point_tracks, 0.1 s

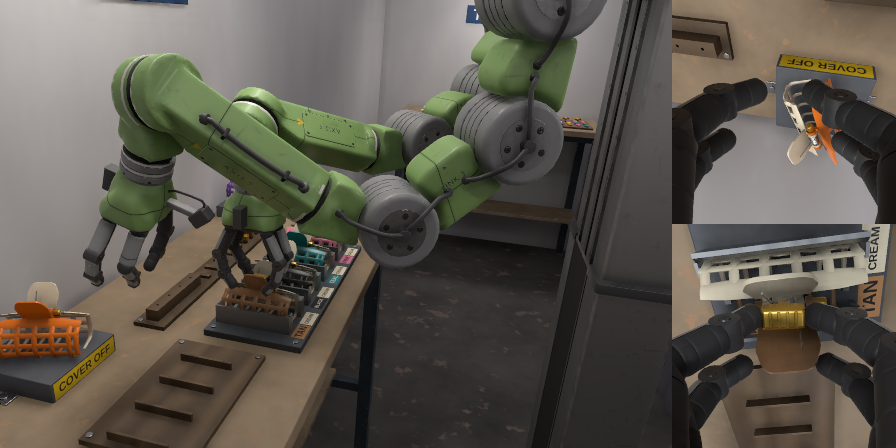R -130 88 871, -4 94 35, 94 16 -31, 23, tips 18 -20 147, 18 20 147, -18 29 147, -18 -29 147. L -272 53 720, -33 77 55, -26 49 -83, 20, tips 19 18 147, 18 -18 147, -18 -40 147, -18 41 147. Base. Camera 1333, 4 -94 -35
0: (253.2, 207.0, 0.829)
1: (241.8, 275.6, 0.878)
2: (266.0, 280.8, 0.864)
3: (0.018, -0.020, 0.147)
4: (0.018, 0.020, 0.147)
5: (-0.018, 0.029, 0.147)
6: (-0.018, -0.029, 0.147)
10: (141.6, 190.7, 0.654)
11: (120.0, 271.8, 0.703)
12: (137.6, 255.1, 0.737)
13: (0.019, 0.018, 0.147)
14: (0.018, -0.018, 0.147)
15: (-0.018, -0.040, 0.147)
16: (-0.018, 0.041, 0.147)
base: (0.000, 0.000, 0.000)

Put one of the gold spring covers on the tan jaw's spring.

0: (253.2, 207.5, 0.830)
1: (242.2, 276.2, 0.878)
2: (265.7, 281.2, 0.865)
3: (0.018, -0.020, 0.148)
4: (0.018, 0.019, 0.147)
5: (-0.018, 0.029, 0.146)
6: (-0.018, -0.030, 0.147)
10: (141.3, 190.7, 0.654)
11: (119.8, 271.8, 0.704)
12: (137.3, 255.2, 0.737)
15: (-0.018, -0.041, 0.147)
